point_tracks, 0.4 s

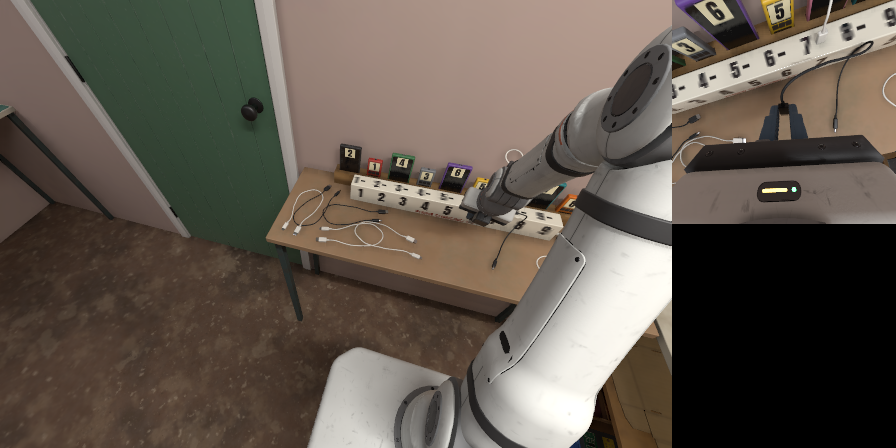R 376 -22 761, 17 21 96, 88 40 -24, 14. Base. Camera 705, 0 -62 -78
0: (490.0, 202.4, 0.646)
1: (467.6, 212.4, 0.765)
2: (480.1, 217.4, 0.757)
base: (0.000, 0.000, 0.000)

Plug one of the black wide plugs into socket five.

0: (471.4, 197.4, 0.668)
1: (456.4, 197.6, 0.787)
2: (463.7, 199.5, 0.783)
